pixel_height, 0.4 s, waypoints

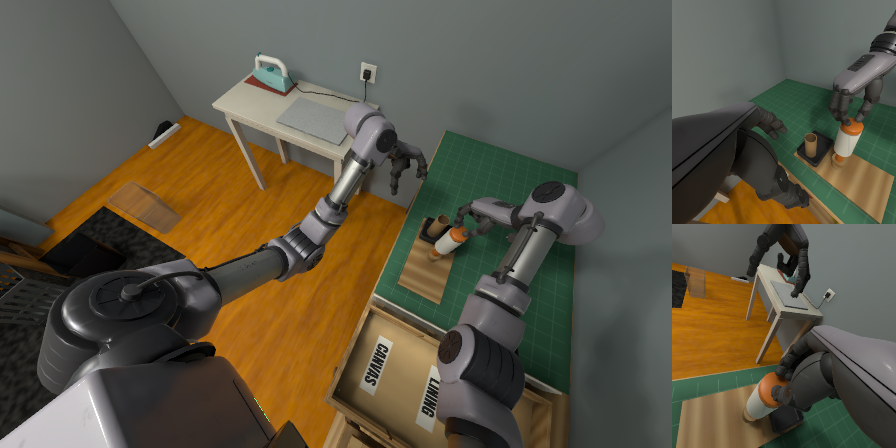R 352 554 279, -16 98 -7, -37 0 93, 14, tips 15 32 124, 22 60 125, 5 63 125, -11 40 66, -27 38 59. L 200 496 393, 23 90 -36, -83 0 -55, 85, tips 15 3 125, 25 -97 126, 5 -96 126, -11 -40 66, -27 -37 59. Base. Camera 798, 0 88 47, 100 0 0

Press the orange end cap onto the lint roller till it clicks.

R462228244500500500494t500504500i500498500m500500499r500500500l500500500 L407182302500500500501t500501500i500501500m500500500r500500500l500500500 B500500500
